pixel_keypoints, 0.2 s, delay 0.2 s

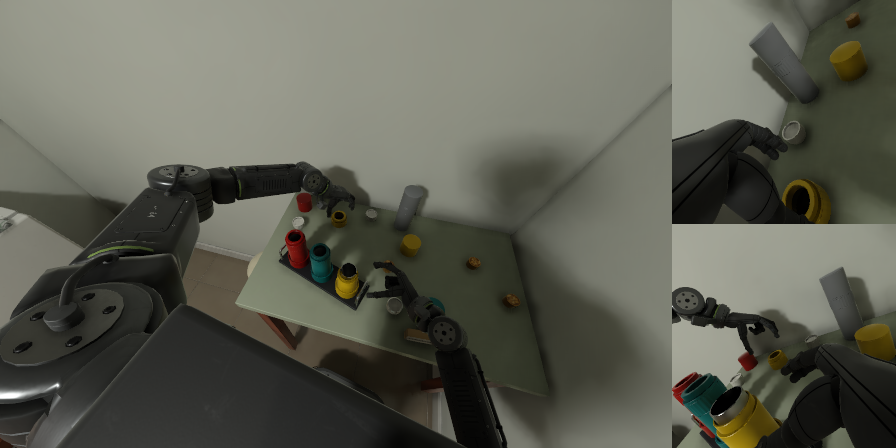R 103 149 596, -90 -1 45, 31 -75 59, 76, tips 13 -5 105, 20 83 105, 5 84 105, -9 34 55, -18 33 50. L 15 -46 770, 1 62 78, -89 36 -27, 73, tips 12 3 104, 20 -82 105, 5 -82 105, -8 -34 55, -18 -33 50. Base. Head 23 52. Camera 676, 0 -62 -78

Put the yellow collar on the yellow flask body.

R585591501t501500499m500500500r500500499l500500500 L503443567491489553514471564t500501500i500500499m500500500r500500500l500500499 B500500500
